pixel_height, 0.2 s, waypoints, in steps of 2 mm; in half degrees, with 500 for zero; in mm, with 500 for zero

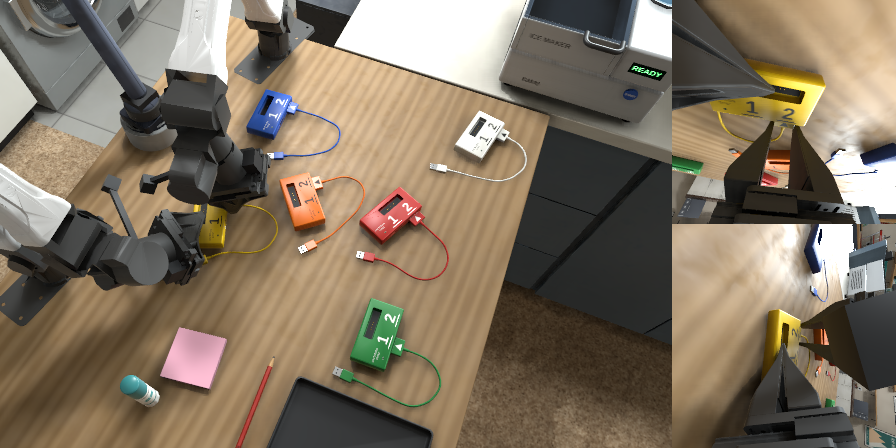R -219 776 434, 64 52 56, 47 -85 26, 0. L -165 781 463, 30 95 -1, 0 1 100, 25. Camera 1680, 1 88 48, 100 -2 0

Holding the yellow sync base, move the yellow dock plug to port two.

R197215452500500500500 L231202450500500500515
